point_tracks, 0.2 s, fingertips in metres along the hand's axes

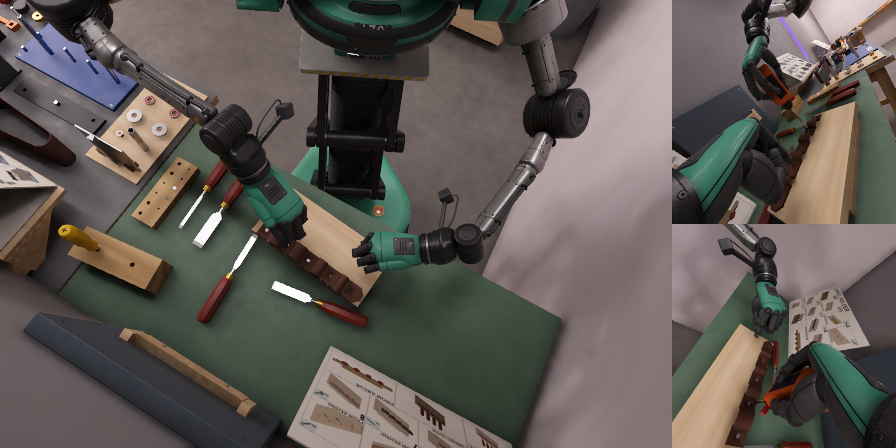R -90 -10 758, -5 38 92, 71 66 -23, 27, tips 13 20 124, 21 54 122, 2 69 126, -13 65 122, -28 84 110. L 53 61 833, -53 28 80, 85 17 50, 0, tips 21 -44 81, 18 -48 125, 6 -44 74, -10 -40 66, -22 -39 60. Base. Camera 1732, 4 -33 -94
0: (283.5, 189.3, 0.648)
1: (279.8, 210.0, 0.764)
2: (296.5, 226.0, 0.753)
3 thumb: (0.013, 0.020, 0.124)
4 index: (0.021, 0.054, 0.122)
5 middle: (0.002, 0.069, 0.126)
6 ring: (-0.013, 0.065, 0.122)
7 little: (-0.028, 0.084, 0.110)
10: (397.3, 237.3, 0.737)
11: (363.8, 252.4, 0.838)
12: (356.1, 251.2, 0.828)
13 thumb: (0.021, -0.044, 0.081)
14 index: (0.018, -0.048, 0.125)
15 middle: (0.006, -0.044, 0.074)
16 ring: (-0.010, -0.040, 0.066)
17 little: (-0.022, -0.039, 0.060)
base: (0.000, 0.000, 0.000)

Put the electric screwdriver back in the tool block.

0: (283.2, 189.3, 0.647)
1: (282.1, 212.6, 0.761)
2: (293.5, 223.5, 0.754)
3 thumb: (0.014, 0.055, 0.111)
4 index: (0.020, 0.043, 0.118)
5 middle: (0.004, 0.052, 0.120)
6 ring: (-0.011, 0.057, 0.119)
10: (397.3, 237.2, 0.737)
11: (363.9, 252.3, 0.838)
12: (356.1, 251.0, 0.828)
14 index: (0.017, -0.048, 0.124)
16 ring: (-0.009, -0.040, 0.066)
